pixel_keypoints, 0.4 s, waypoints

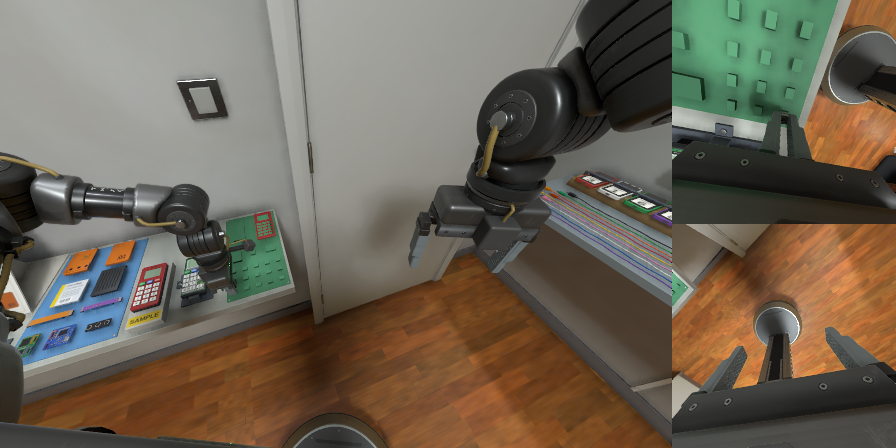R 180 56 340, 0 72 69, 100 5 -5, 110. L -294 182 635, 0 73 69, 34 65 -68, 10. Camera 595, 0 -72 -69

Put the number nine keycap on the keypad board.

R654458499 L370546478387591485387582477
